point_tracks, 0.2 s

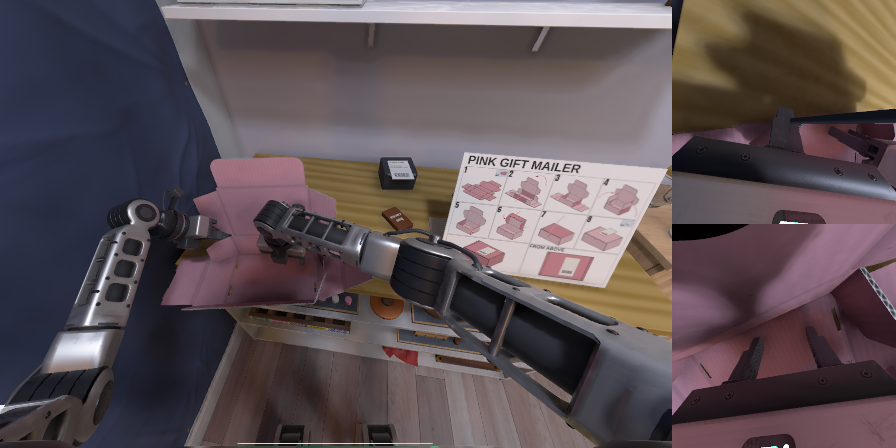R -128 97 622, -3 51 86, 99 15 -6, 60. L -308 36 616, 36 24 90, 93 -10 -35, 0. Base. Head 0 48. Camera 1345, 0 -67 -74
0: (281.0, 238.5, 0.519)
1: (274.8, 255.5, 0.625)
2: (302.9, 260.1, 0.620)
10: (179.7, 226.3, 0.508)
11: (225.6, 235.8, 0.612)
12: (220.1, 236.5, 0.619)
base: (0.000, 0.000, 0.000)
head: (0.000, 0.838)

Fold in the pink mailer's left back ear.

0: (283.1, 242.0, 0.528)
1: (275.3, 258.0, 0.633)
2: (302.9, 263.1, 0.630)
10: (193.2, 229.1, 0.506)
11: (237.2, 238.5, 0.610)
12: (231.6, 239.1, 0.617)
head: (0.001, 0.838)
